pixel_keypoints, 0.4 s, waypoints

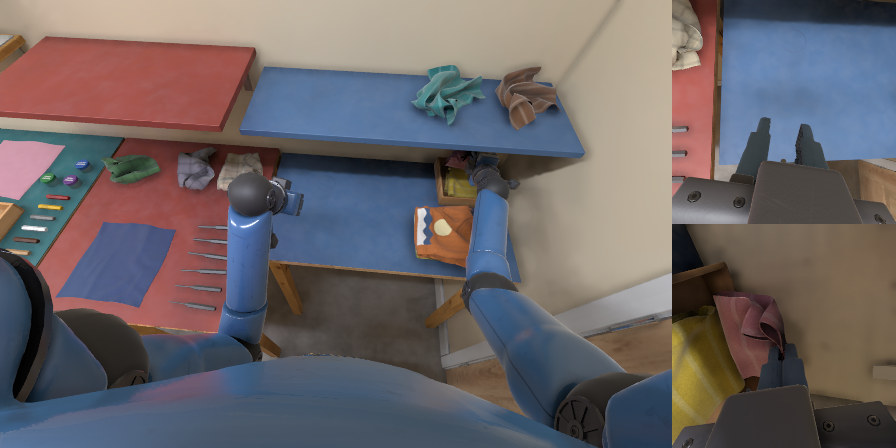R 450 -218 915, 19 -59 78, 8 -78 -62, 5. L -109 -53 703, 15 -1 99, 96 24 -14, 30. Base. Camera 1584, 0 -52 -86

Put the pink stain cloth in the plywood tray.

R647424507637408512640393506 B500500500
